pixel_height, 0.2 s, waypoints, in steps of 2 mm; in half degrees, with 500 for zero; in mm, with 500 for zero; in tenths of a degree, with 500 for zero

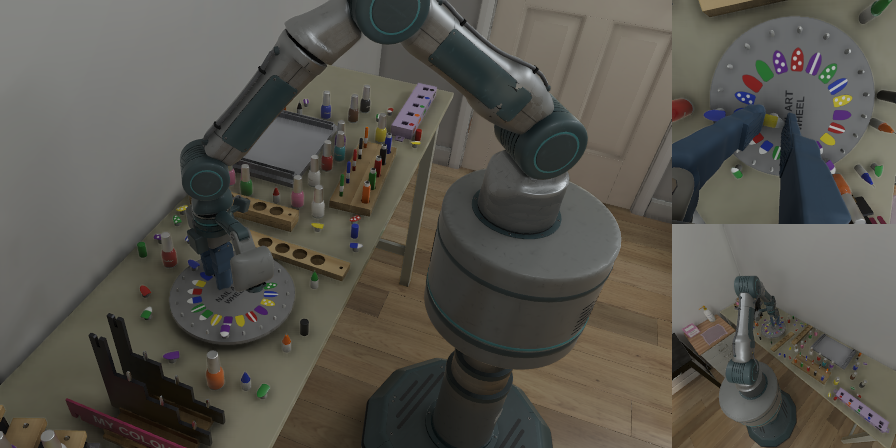R -167 811 790, 5 100 1, 63 -2 -77, 25. Base. Camera 1672, 3 64 76, 100 -5 0

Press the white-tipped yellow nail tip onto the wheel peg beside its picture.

R213277431502547503475
